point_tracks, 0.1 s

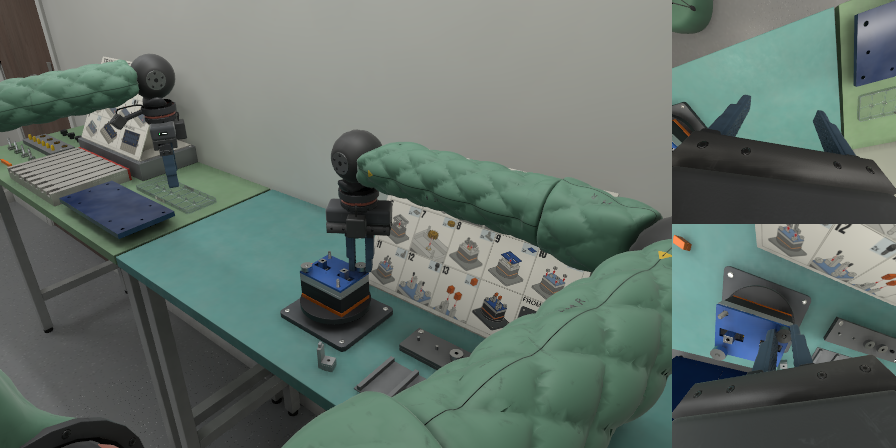R 45 73 984, 5 89 46, 98 4 -19, 19. L -356 -110 1169, 5 89 46, -29 -43 86, 88. Camera 1487, -5 -89 -46
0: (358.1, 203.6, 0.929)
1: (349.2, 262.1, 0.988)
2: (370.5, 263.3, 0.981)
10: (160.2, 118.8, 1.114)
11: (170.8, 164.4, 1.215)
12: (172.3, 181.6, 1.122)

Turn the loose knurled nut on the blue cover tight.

0: (358.4, 203.9, 0.929)
1: (355.8, 261.3, 0.990)
2: (364.7, 264.7, 0.978)
10: (160.5, 119.6, 1.114)
11: (171.0, 165.1, 1.215)
12: (172.4, 182.3, 1.123)
